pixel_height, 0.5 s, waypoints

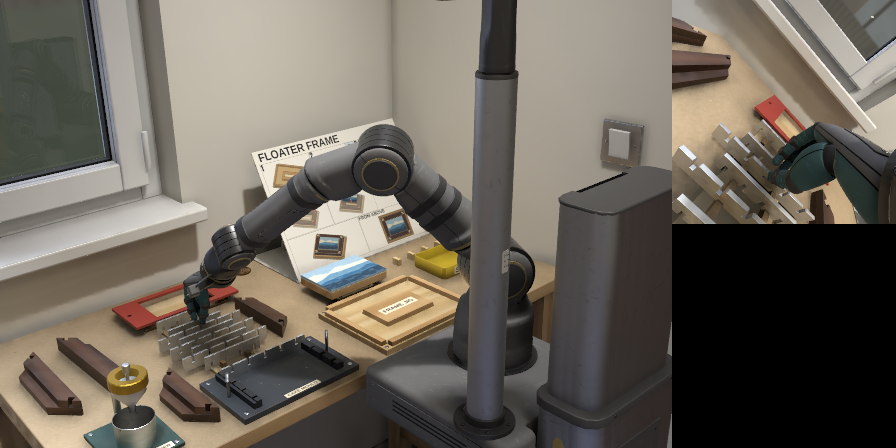R -282 697 1327, -7 99 8, -64 -10 76, 6, tips 13 30 105, 18 48 105, 4 49 106. Base. Camera 749, -1 36 93, 100 4 0

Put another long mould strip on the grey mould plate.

R199323036500500500499t500500500i500500501m500500500 B500500500
